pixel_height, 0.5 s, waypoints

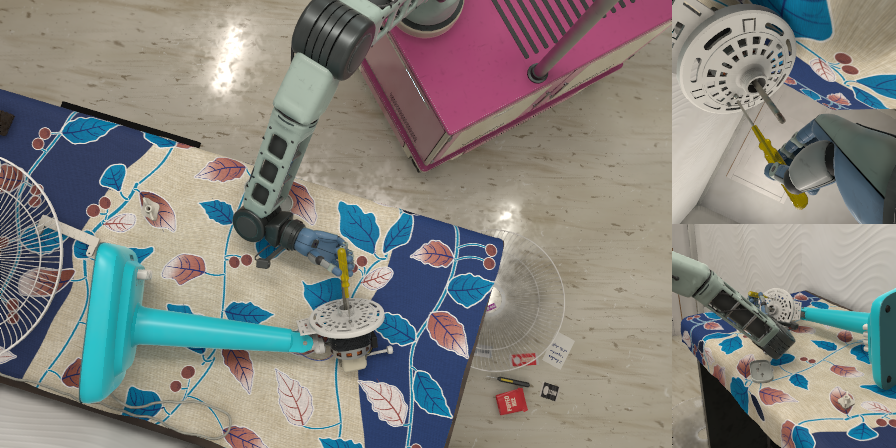R 6 1199 25, 52 -74 -44, 77 62 -14, 6, tips 19 34 103, 15 56 107, 3 50 106, -11 45 101, -15 30 77. Camera 1352, 0 100 9, 100 0 0

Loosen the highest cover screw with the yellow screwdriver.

R340272150500500500494t496525486i501485496m501488494r501499499
